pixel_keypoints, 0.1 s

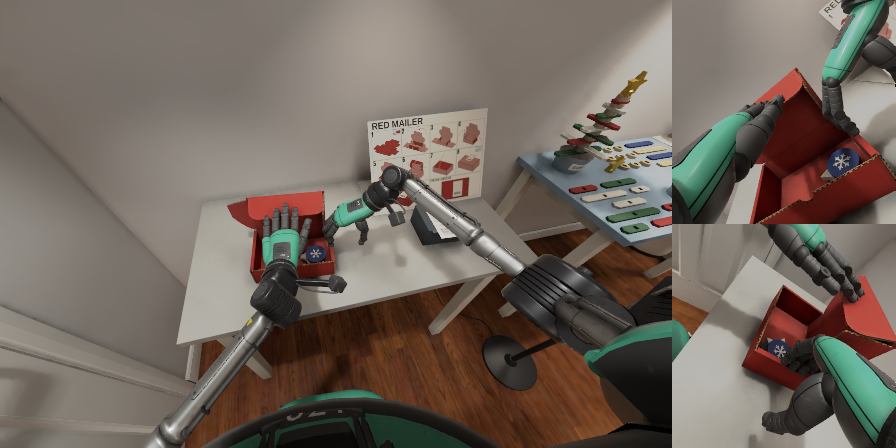R 29 47 662, -3 70 71, -100 1 -5, 66, tips 15 6 124, 21 88 126, 4 87 125, -12 87 121, -27 88 110. L -103 62 595, -7 20 98, 10 98 -20, 29, tips 55 -104 74, 26 -141 100, 4 -154 100, -18 -143 100, -40 -123 85. Base. Head -8 46. Camera 606, 1 -66 -75

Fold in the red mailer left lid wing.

R510483521527529516493530520t500499500i500492501m499512501r500501500l500501500 L443525427452551439451525440i501500500m500506507r500502501l500500500 B500500500
